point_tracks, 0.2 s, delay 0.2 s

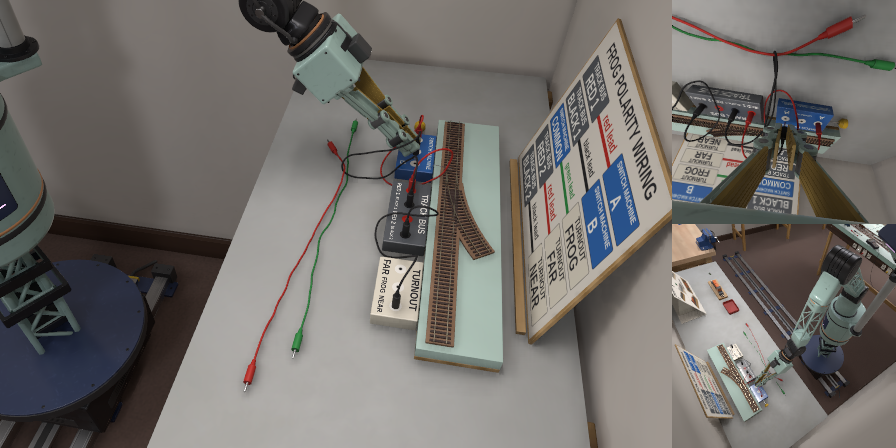R 127 -153 1048, 67 61 43, 18 -70 69, 10. Base. Camera 1595, 0 -69 -73
0: (362.1, 92.3, 0.996)
1: (404.1, 143.8, 1.037)
2: (405.7, 133.8, 1.058)
base: (0.000, 0.000, 0.000)

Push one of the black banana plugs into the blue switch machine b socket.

0: (362.4, 94.0, 0.998)
1: (404.5, 144.5, 1.041)
2: (405.9, 136.1, 1.059)
